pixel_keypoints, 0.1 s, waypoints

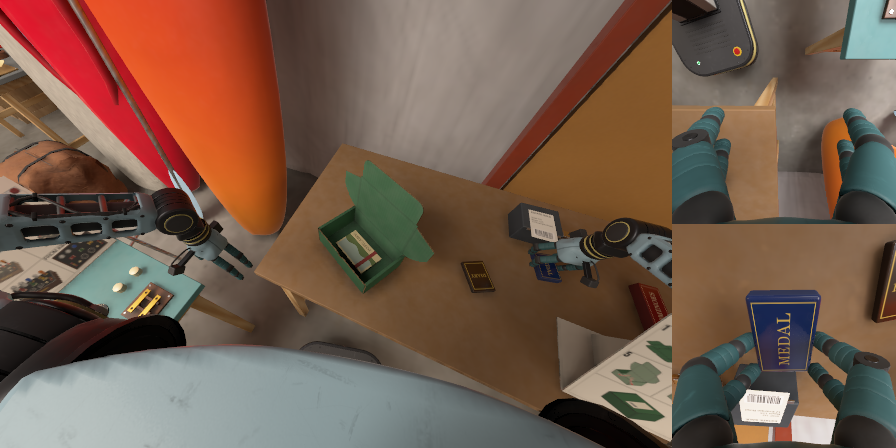R 618 106 660, 4 36 93, -98 -16 11, 50, tips 18 -33 131, 19 33 131, -19 33 131, -19 -33 131. L -301 97 602, 0 55 84, -91 -35 23, 112, tips 18 66 131, 19 -66 131, -19 -66 131, -19 67 131. Base. Head 10 57. Camera 700, 0 -54 -84

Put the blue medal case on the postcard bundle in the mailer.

R749535497718554499697549496t500515497i500476494m500476494r500524494 L366519500369538500408567500t500500500r500500500 B500500500 E499500
